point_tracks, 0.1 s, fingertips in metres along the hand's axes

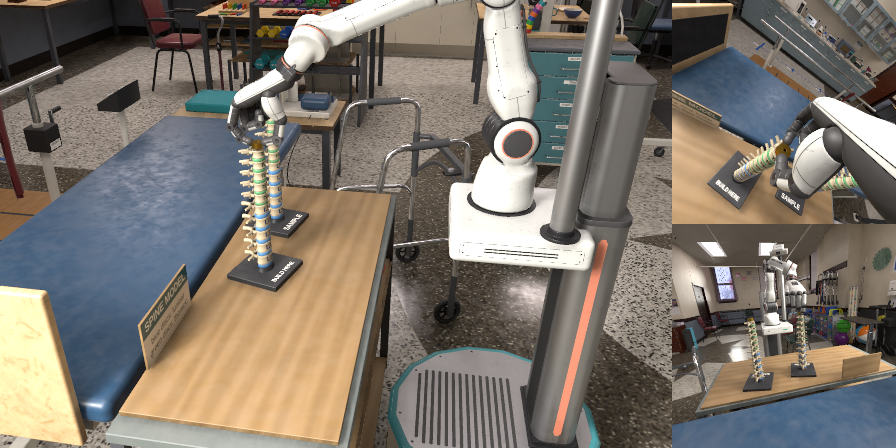R -190 -188 1464, 0 89 46, -97 -12 22, 9, tips 25 44 154, 25 86 156, 9 64 89, -14 60 80, -31 60 72. Base. Camera 903, 0 -88 -48
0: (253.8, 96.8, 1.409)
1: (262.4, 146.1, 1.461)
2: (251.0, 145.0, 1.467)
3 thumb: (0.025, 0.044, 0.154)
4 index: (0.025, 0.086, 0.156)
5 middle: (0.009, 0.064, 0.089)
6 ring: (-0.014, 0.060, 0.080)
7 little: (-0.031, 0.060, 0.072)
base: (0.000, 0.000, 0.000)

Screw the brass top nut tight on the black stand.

0: (254.6, 98.2, 1.409)
1: (261.2, 147.4, 1.461)
2: (254.3, 146.0, 1.469)
3 thumb: (0.025, 0.052, 0.151)
4 index: (0.027, 0.075, 0.151)
